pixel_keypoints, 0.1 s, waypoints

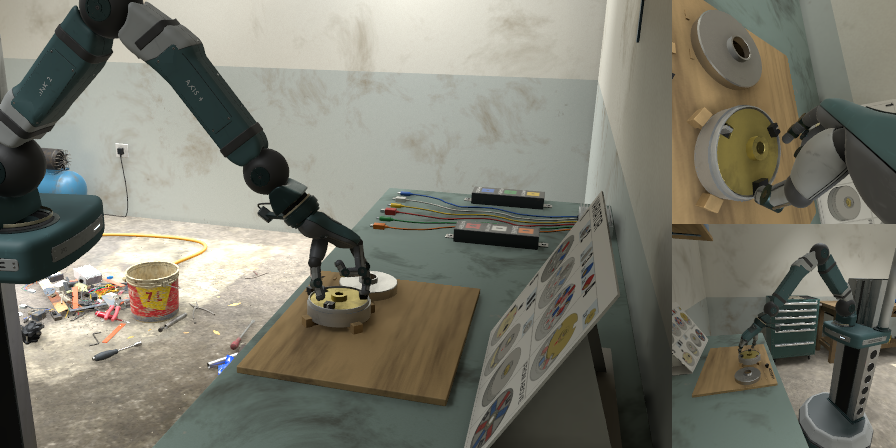R 11 111 1249, 10 99 -7, 96 -8 28, 42, tips 14 8 124, 15 87 125, 6 44 74. Base. Camera 1382, 0 -95 -31

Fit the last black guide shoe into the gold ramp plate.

R493481504487587507512583503t501512500i500487500m500500499 B500500500
